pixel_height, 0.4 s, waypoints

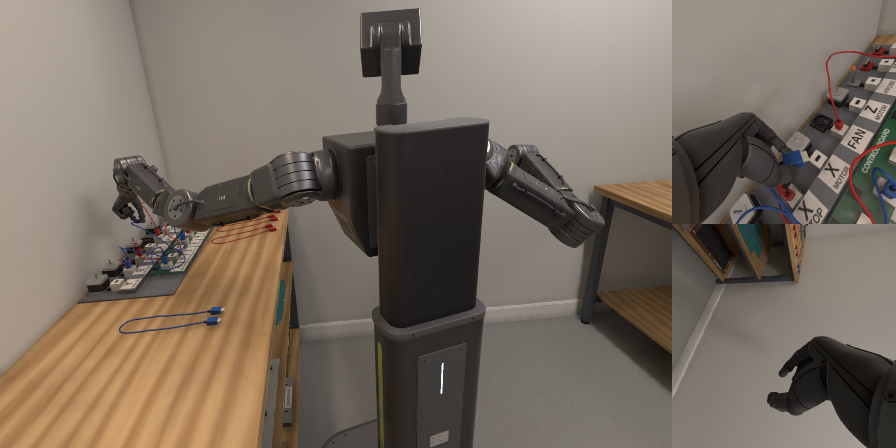R 509 388 1319, 35 70 63, -85 -4 52, 13, tips 13 21 104, 13 57 105, 5 37 62, -8 34 55, -18 33 50. L -645 392 1166, 18 96 20, 95 -11 -30, 7, tips 12 -24 105, 13 -50 105, 5 -38 53, -9 -35 47, -18 -35 43. Base. Camera 526, -2 36 93, 100 6 0

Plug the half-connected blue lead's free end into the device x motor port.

R490184138500500500499t500499500i500500500m500500500r500500500l500500499 L177212156515550495493t501488497i502511496m500501500r500500500l500501501 B500500500
